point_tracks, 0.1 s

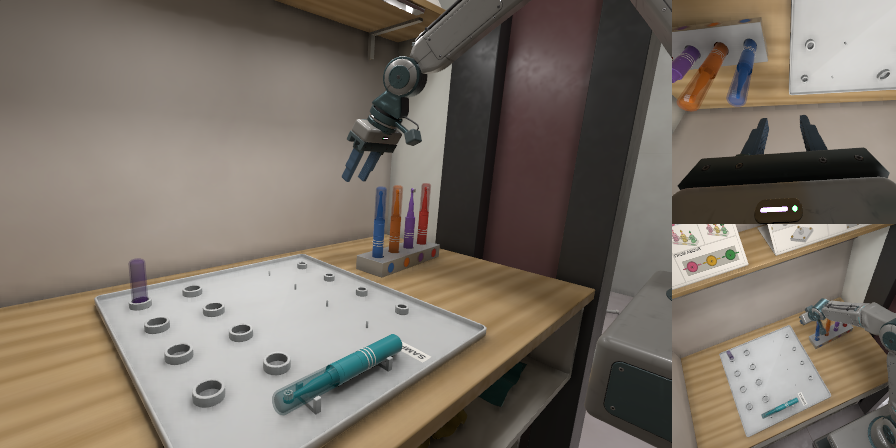R 44 -110 791, -40 76 51, -70 10 -70, 45. Base. Camera 284, 3 -98 -21
0: (379.6, 125.5, 0.729)
1: (364.2, 173.9, 0.813)
2: (345.0, 174.1, 0.768)
base: (0.000, 0.000, 0.000)

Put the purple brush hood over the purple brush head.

0: (361.5, 133.1, 0.705)
1: (343.9, 181.1, 0.789)
2: (324.6, 181.8, 0.740)
